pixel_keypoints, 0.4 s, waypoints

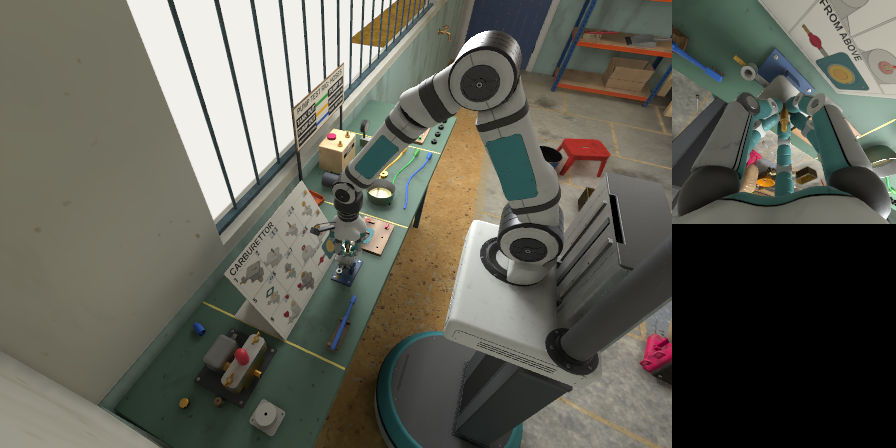R 36 78 1052, 2 69 73, 58 -60 55, 17, tips 0 -16 146, 16 -5 147, 9 13 147, -10 14 147, -16 -5 146. Base. Camera 935, -1 -68 -73

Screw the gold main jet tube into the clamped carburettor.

R511496499511541500509530498t500500500i500500500m500500500r500500500l499500500 B500500500
